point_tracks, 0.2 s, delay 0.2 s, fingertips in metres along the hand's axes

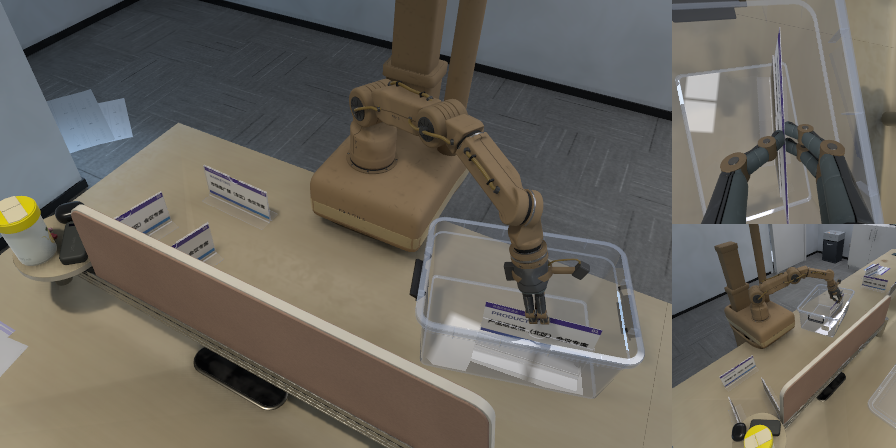R 365 164 952, 31 84 44, -37 54 -76, 0, tips 0 -4 120, 10 4 122, -10 3 122. Camera 949, -1 -70 -71
0: (529.3, 260.5, 0.899)
1: (539.6, 311.2, 0.959)
2: (538.8, 318.7, 0.944)
3 thumb: (0.000, -0.004, 0.120)
4 index: (0.010, 0.004, 0.122)
5 middle: (-0.010, 0.003, 0.122)

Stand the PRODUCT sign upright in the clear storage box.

0: (529.3, 271.8, 0.916)
1: (537.1, 320.7, 0.979)
2: (536.3, 328.1, 0.964)
3 thumb: (0.000, 0.020, 0.104)
4 index: (0.010, -0.019, 0.107)
5 middle: (-0.010, -0.020, 0.107)
